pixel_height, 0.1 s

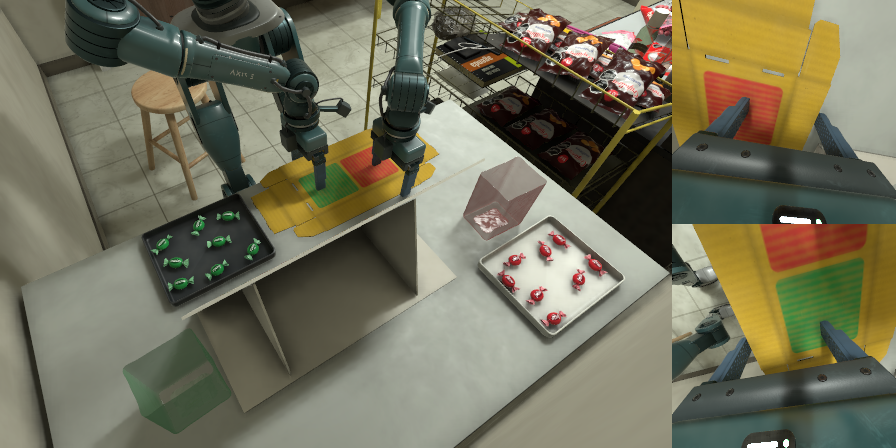R -53 643 614, 5 100 -8, 52 -9 -85, 96. L 124 639 597, -1 100 1, 53 2 -85, 92. Base. Camera 652, 1 81 59, 100 -1 0

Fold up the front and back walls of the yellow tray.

R307172000504499502497 L389178000501500501498 B500500500
